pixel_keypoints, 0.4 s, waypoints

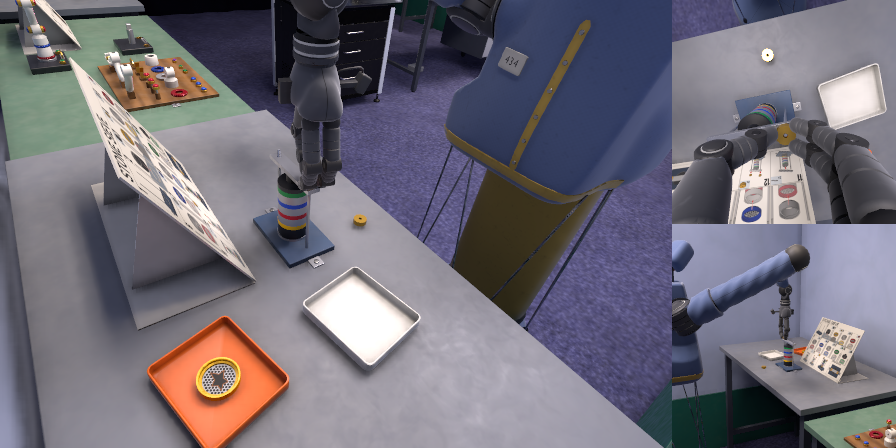R -42 -84 630, -8 75 65, 34 64 -69, 14, tips 0 -19 176, 15 16 177, -15 18 177. Base. Camera 1347, 8 -76 -65

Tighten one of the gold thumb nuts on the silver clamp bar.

R478316502477418494473427508t500516493i500488495m500488496 B500500500
